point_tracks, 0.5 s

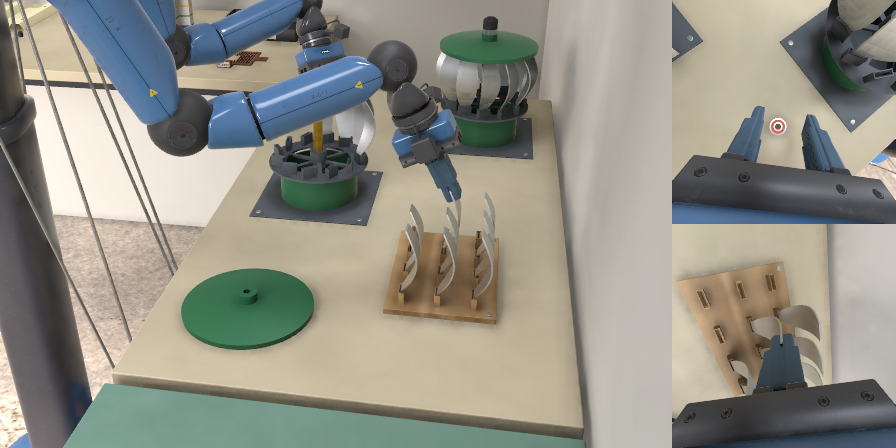R 183 -52 1310, 45 81 37, 87 -31 -37, 1. L -5 -250 1738, 27 96 5, -85 27 -45, 46. Base. Camera 750, -1 -87 -50
0: (419.7, 124.8, 1.265)
1: (444.7, 192.0, 1.314)
2: (457.3, 187.6, 1.306)
10: (317.2, 48.0, 1.732)
11: (319.3, 107.0, 1.724)
12: (346.0, 100.7, 1.753)
base: (0.000, 0.000, 0.000)

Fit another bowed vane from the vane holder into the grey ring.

0: (391.6, 80.5, 1.288)
1: (418.1, 147.6, 1.338)
2: (429.7, 143.1, 1.330)
10: (317.1, 48.0, 1.732)
11: (319.1, 106.9, 1.724)
12: (345.9, 100.6, 1.753)
